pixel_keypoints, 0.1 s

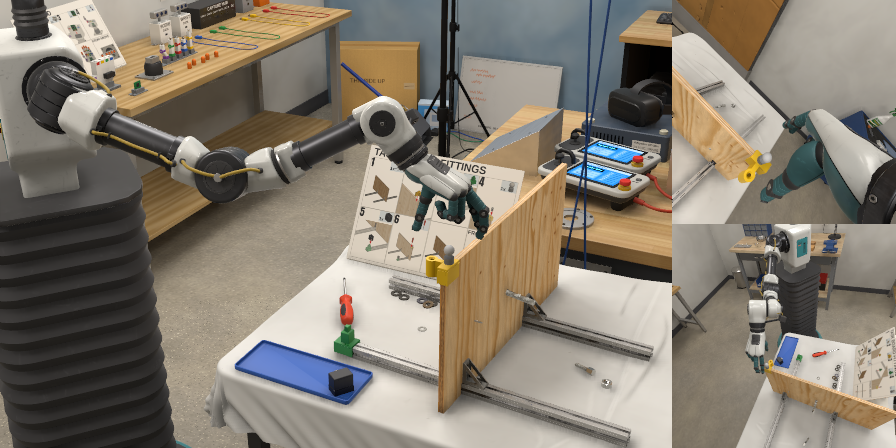R 197 6 1616, 7 91 41, 94 7 -33, 96, tips 15 -12 123, 23 102 125, 6 101 125, -10 40 66, -21 39 60. Base. Camera 1853, -3 -90 -44

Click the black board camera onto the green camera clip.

Rt500502501i501500500m500498500r500500500l500500500 B500500500
